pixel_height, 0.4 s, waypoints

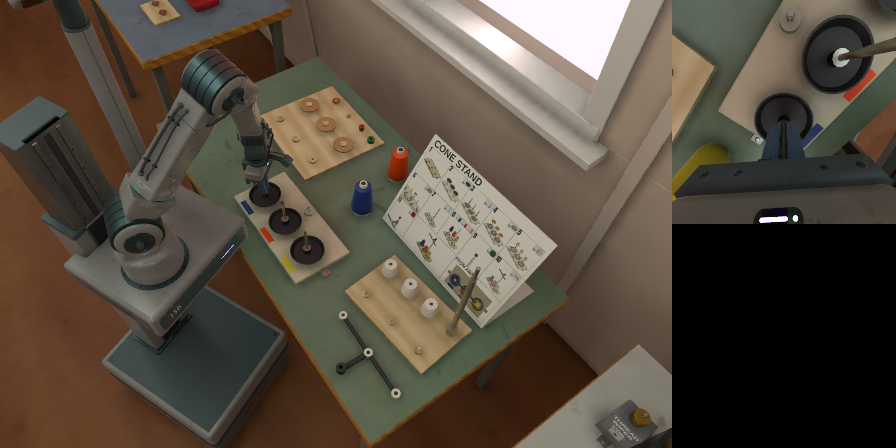R -213 1167 955, 0 100 0, -24 0 -97, 8. Base. Camera 1236, 0 82 58, 100 0 0

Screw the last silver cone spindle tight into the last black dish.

R263187068501604500492 B500500500
